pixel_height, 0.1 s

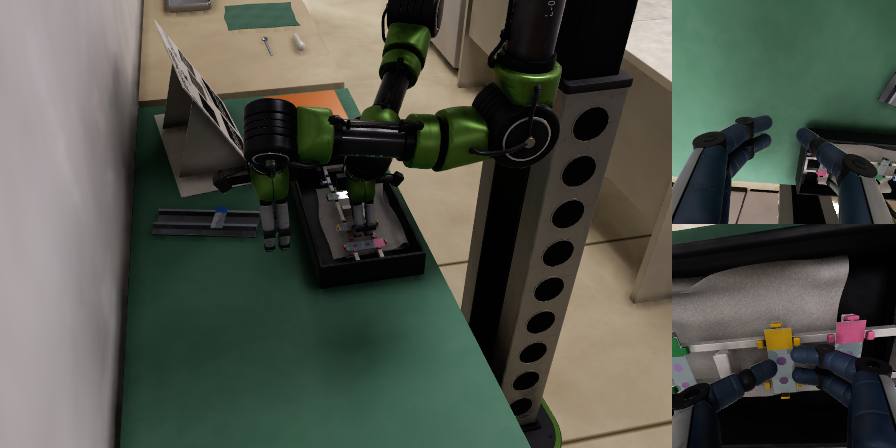R 43 827 1089, 0 100 3, 19 3 -98, 13, tips 0 -15 128, 12 15 130, -12 15 130. L -102 665 856, 0 100 0, -20 0 98, 26, tips 0 22 145, 12 -21 146, -12 -21 147. Base. Camera 864, 0 60 80, 100 0 0

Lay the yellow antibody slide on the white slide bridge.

R358226037500500500498t500501500i500499499m500499500 L273233200500500500499t500500500i500500500m500500500 B500500500
